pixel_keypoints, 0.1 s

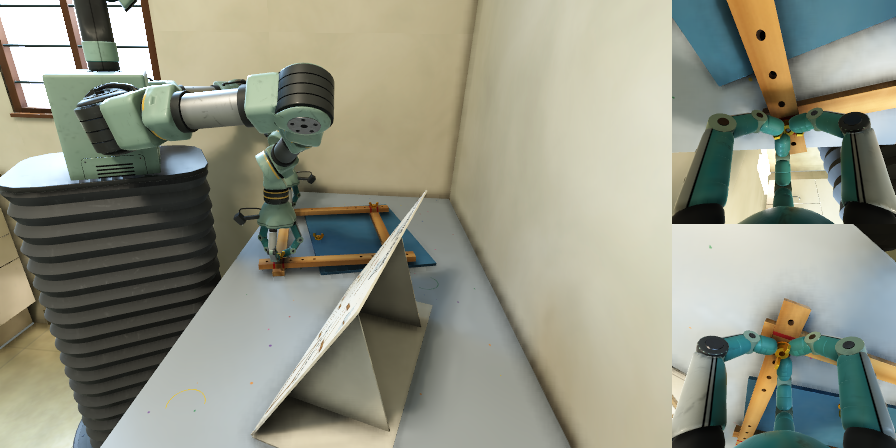R -145 84 948, -2 94 35, 11 -34 93, 15, tips 0 -17 133, 12 7 133, -13 8 132. L -167 -47 1263, -1 91 41, 35 39 -85, 10, tips 0 15 131, 8 -4 130, -11 -9 132. Base. Camera 500, 1 -91 -41

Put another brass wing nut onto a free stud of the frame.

R440485502441555509443549495t500507496i491495494m509495494 L448427500451479504449477497t500492494i491495496m508515491 B500500500
